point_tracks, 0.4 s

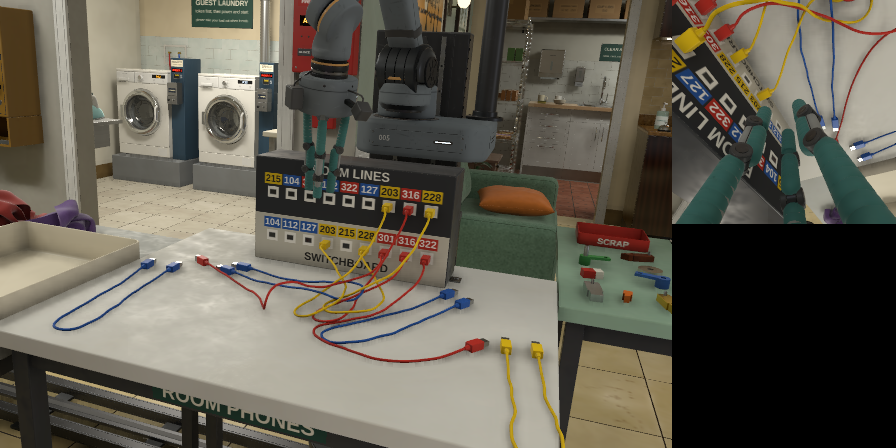R -31 -69 1069, -9 91 40, -10 39 -91, 30. Base. Camera 396, 5 -96 -26
0: (323.9, 120.2, 1.021)
1: (319.9, 180.4, 1.092)
2: (316.4, 189.6, 1.047)
base: (0.000, 0.000, 0.000)

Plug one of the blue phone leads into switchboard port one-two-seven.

0: (301.9, 130.8, 1.036)
1: (292.0, 189.2, 1.105)
2: (295.6, 199.2, 1.060)
